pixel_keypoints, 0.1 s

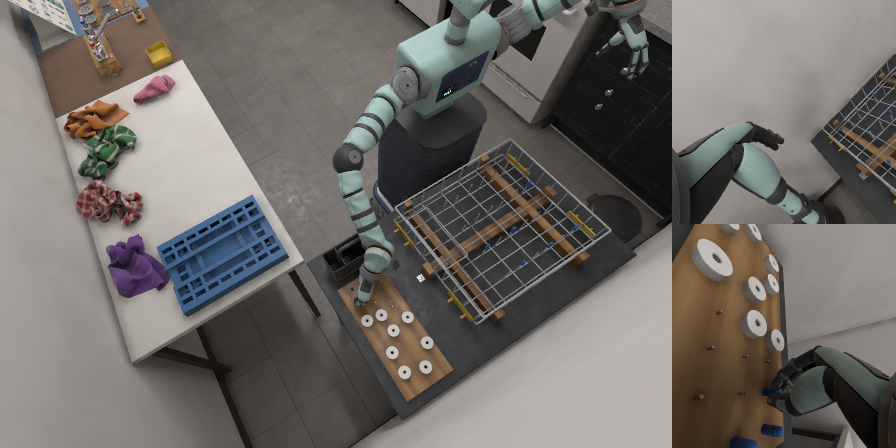R 75 239 1227, -24 36 90, -24 88 -41, 6, tips 13 30 105, 20 49 105, 6 48 105. L 709 -405 949, 10 44 89, -52 -74 42, 81, tips 13 10 103, 18 -89 104, 3 -90 105. Base. Camera 2101, -10 -44 -89

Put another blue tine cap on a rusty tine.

R533596499522603498521611501t500505499i500500500m499498499 L806195500 B500500500
